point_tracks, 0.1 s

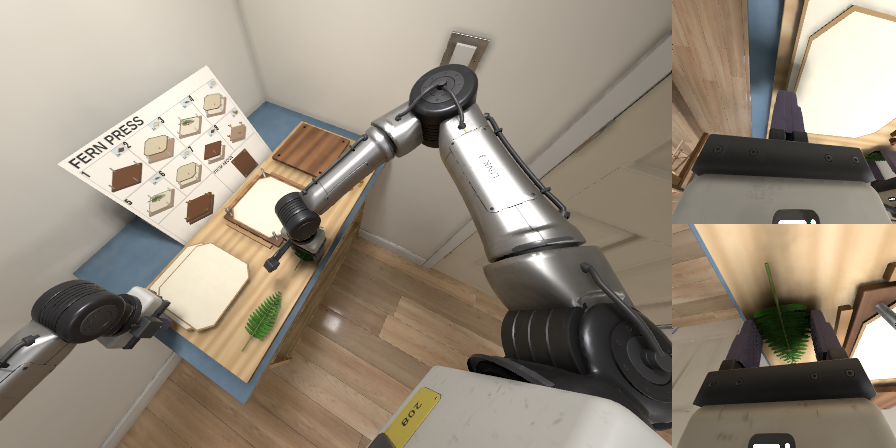R -78 66 607, 0 48 88, -88 -42 23, 60. L -383 211 490, 0 47 88, 48 -77 42, 0. Base. Camera 605, 0 -48 -88
0: (300.4, 226.7, 0.502)
1: (319.1, 253.9, 0.598)
2: (294.1, 240.7, 0.616)
10: (111.8, 313.1, 0.384)
11: (163.5, 315.3, 0.494)
12: (156.1, 324.0, 0.485)
base: (0.000, 0.000, 0.000)

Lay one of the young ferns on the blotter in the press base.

0: (299.5, 225.1, 0.495)
1: (317.5, 252.3, 0.592)
2: (294.2, 240.0, 0.609)
10: (111.8, 312.9, 0.384)
11: (163.5, 315.2, 0.494)
12: (156.1, 323.9, 0.485)
